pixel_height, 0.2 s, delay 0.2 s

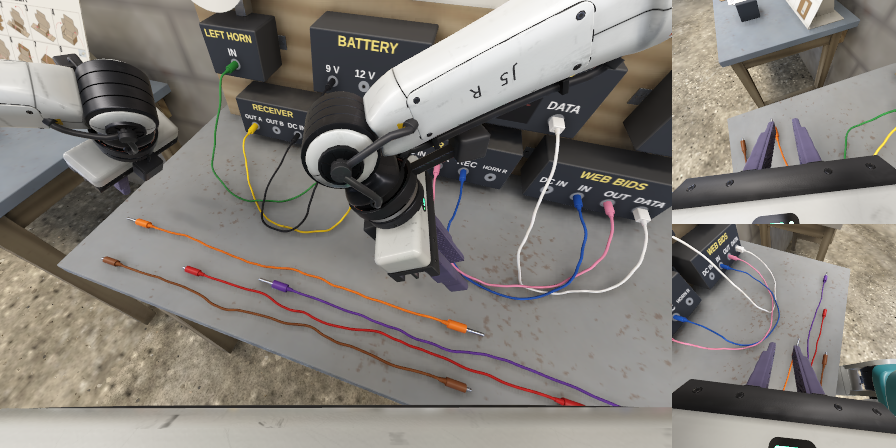R 164 346 177, 62 78 -6, -13 3 -99, 31. L -367 354 360, -55 77 33, 52 0 86, 31. Base. Head 0 54. Camera 478, 0 81 59, 100 0 0

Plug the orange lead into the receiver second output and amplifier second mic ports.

R470302099496522498500 L119194101500478501500 B500500500
